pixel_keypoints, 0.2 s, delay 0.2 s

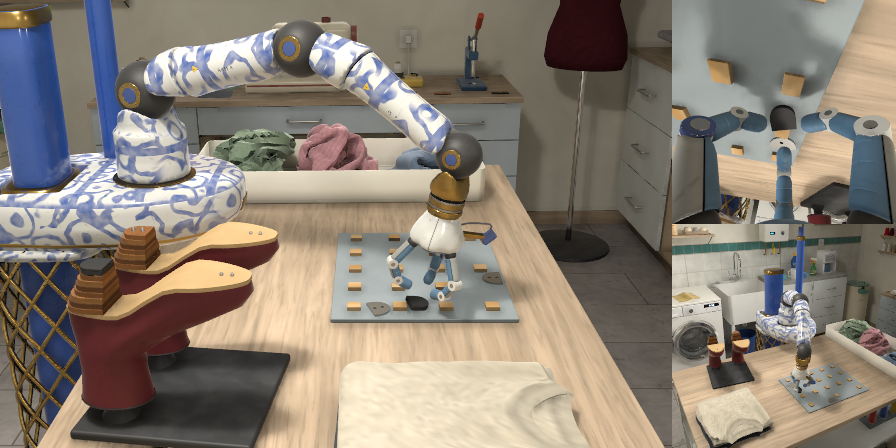R 149 113 1356, -19 89 42, -39 32 -86, 41, tips 0 -29 133, 25 14 132, -25 14 132. Base. Camera 637, -2 -93 -36

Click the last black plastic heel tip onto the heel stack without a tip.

R599510502589589504578612501t500500500i501500500m500499500 B500500500
